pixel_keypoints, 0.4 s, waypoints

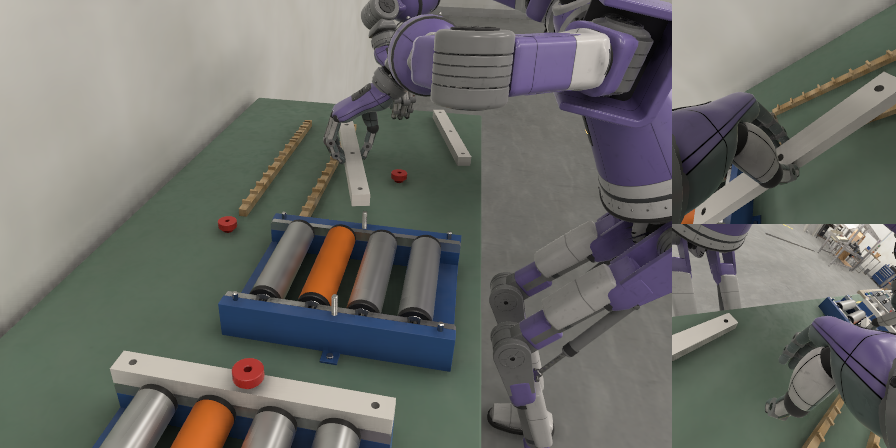R 145 -267 1306, -1 86 51, 33 49 -81, 50, tips 15 14 125, 21 78 125, 4 80 125, -12 81 122. L 30 -135 1065, -1 86 51, 100 1 2, 25, tips 16 -27 124, 20 -66 125, 4 -66 125, -13 -65 122. Base. Camera 1345, 1 -86 -51

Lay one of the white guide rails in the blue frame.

R585250524571322516591331532t500507499i500494499m500495499r500495500 L513281383520385394503388385t499481494i500511497m500506498r501504499 B500500500
